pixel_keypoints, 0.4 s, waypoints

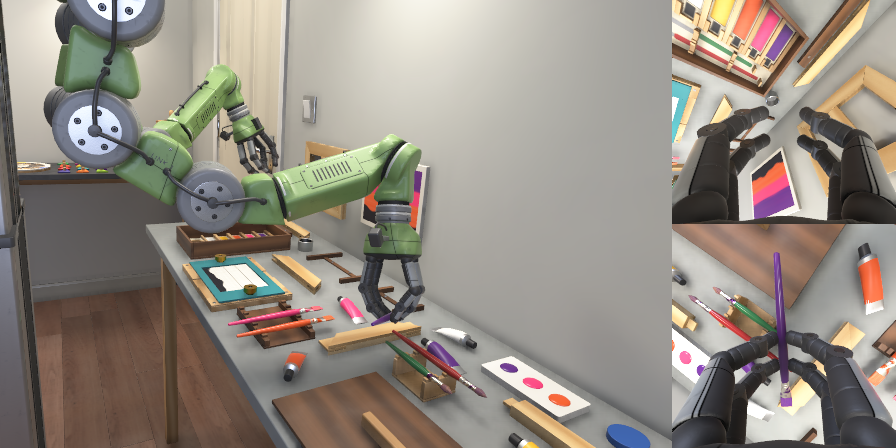R 90 147 791, -3 100 -6, -91 -1 41, 5, tips 18 -12 146, 18 9 146, -18 10 146, -18 -12 146. L -202 -162 1361, 40 87 30, 38 -46 80, 33, tips 19 24 146, 18 -25 146, -18 -24 147, -18 24 146. Base. Camera 419, 7 -97 -25

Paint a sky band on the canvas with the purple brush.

R508509561504611565495608566t500514493i500480490m500479490r500522489 L410355500434408502423420497t500501500i500499500m500500500r500500500 B500500500
